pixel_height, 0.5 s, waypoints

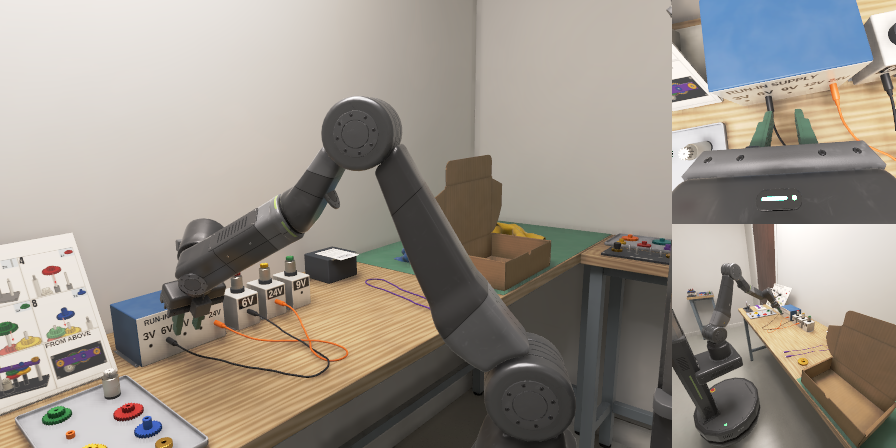R -318 398 966, -34 84 42, 78 0 63, 30. Base. Camera 476, -1 20 98, 100 4 0

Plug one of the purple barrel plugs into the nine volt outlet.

R241310084500567499500 B500500500
